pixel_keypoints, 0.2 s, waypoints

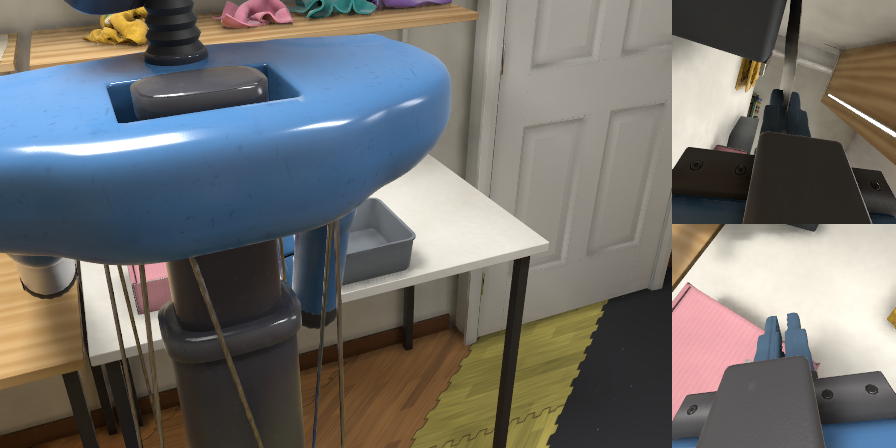R -291 -48 1502, -65 40 64, 48 -44 76, 9. L -505 -64 1620, 76 -30 58, -8 -92 -38, 4. Base. Camera 1584, -3 -88 -48

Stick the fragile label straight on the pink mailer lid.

R400432500366472498376462502 L245481497293454498294463496 B500500500
